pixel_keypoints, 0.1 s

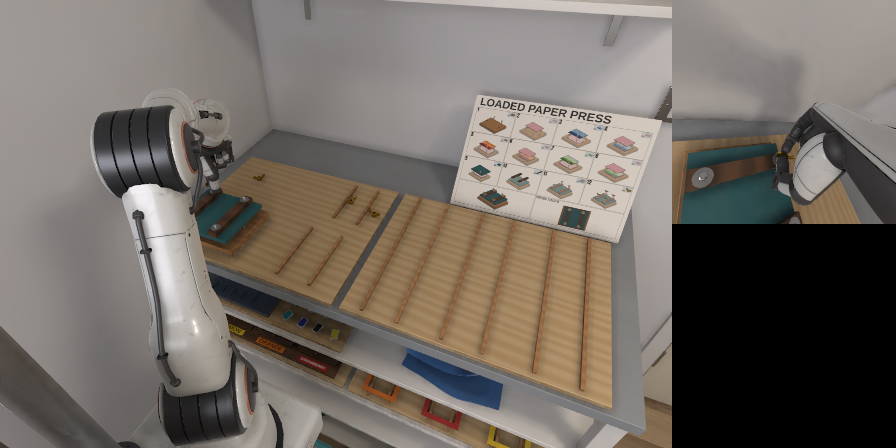R -339 -105 1129, 5 74 67, -41 -60 69, 2, tips 24 50 154, 26 81 156, 9 64 89, -15 61 79, -31 60 72. Base. Camera 742, -5 -75 -66

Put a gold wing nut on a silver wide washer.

R366387502378445504378441499t501505498i501495498m500500500r500500499l501500500 B500500500
